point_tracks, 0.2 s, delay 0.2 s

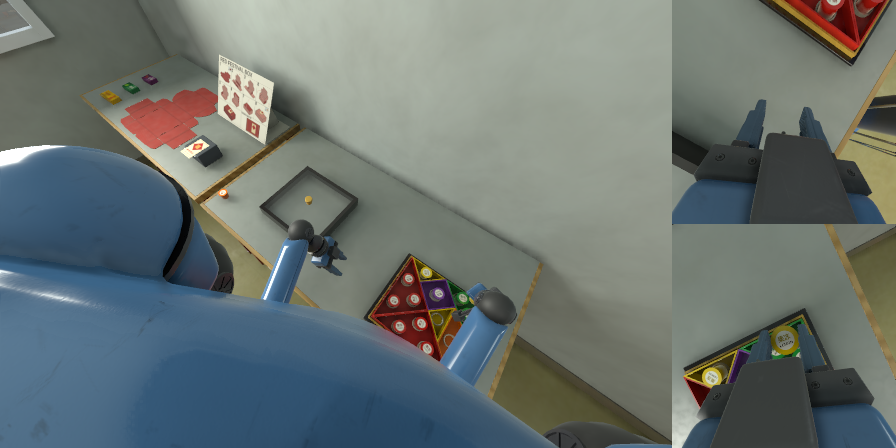R 469 238 727, 42 18 89, 56 72 -41, 39. L 13 147 798, 51 55 66, -28 83 -48, 50. Base. Camera 850, 0 -49 -87
0: (486.5, 301.2, 0.620)
1: (472.2, 288.8, 0.739)
2: (487.3, 304.3, 0.715)
10: (320.0, 248.1, 0.719)
11: (336.0, 273.4, 0.782)
12: (341.4, 255.4, 0.815)
base: (0.000, 0.000, 0.000)

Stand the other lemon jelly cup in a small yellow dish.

0: (454.1, 317.9, 0.604)
1: (445.6, 303.2, 0.722)
2: (459.1, 319.5, 0.698)
10: (287.7, 233.5, 0.749)
11: (310.1, 253.8, 0.820)
12: (310.5, 236.7, 0.855)
